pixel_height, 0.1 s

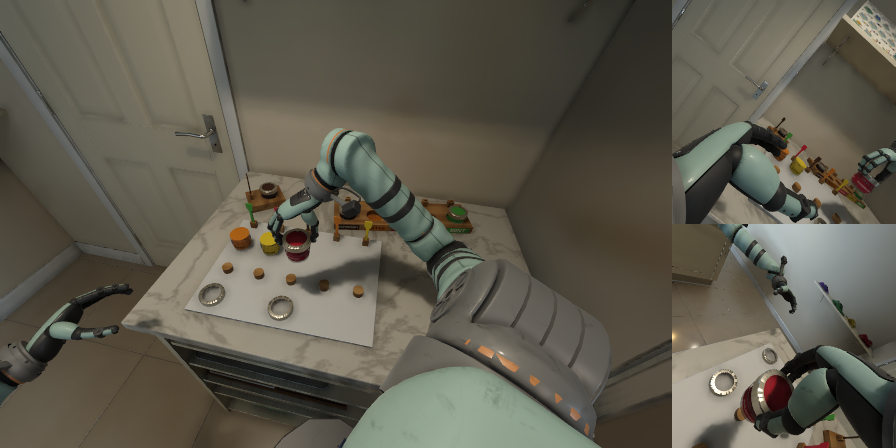R -66 393 380, 1 100 0, -100 1 -9, 52, tips 14 8 105, 18 72 105, 4 72 105. L -368 441 246, 95 3 30, 30 0 -95, 68, tips 12 1 105, 18 -80 106, 3 -79 106. Base. Head -48 41. Camera 589, 2 68 73, 100 -3 0

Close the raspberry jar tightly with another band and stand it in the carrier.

R273245196499448501486t501524497i499486499m501492499 L116307148500500500499t500500500i500500500m500500500 B500500500
